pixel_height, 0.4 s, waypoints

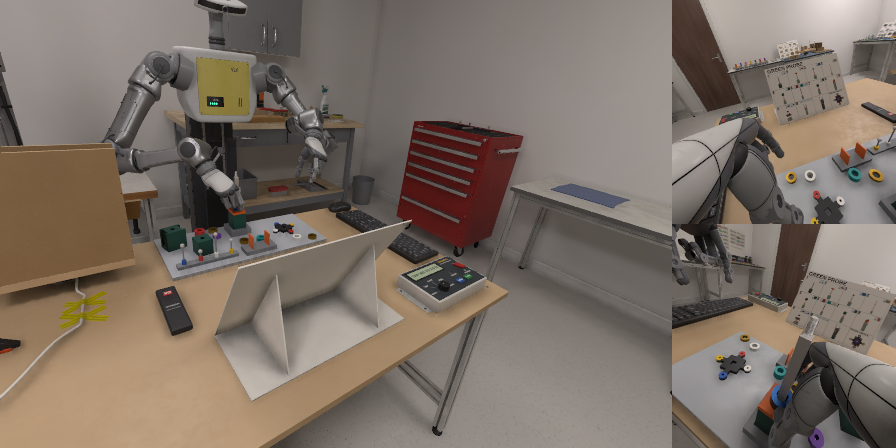R -302 454 1053, 24 94 25, 73 -1 -68, 17, tips 16 27 122, 18 73 124, 7 49 68, -11 47 60. L -81 346 1138, -31 92 -25, -63 0 78, 49, tips 11 -5 134, 16 -93 134, 7 -47 80, -11 -43 71. Base. Camera 557, 4 42 91, 100 -10 0

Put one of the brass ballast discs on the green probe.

R226206117500500500506t500497500i499505500m500499506r500499505 L309194154500493498478t503483488i500515489m500500500r500500500 B500500500
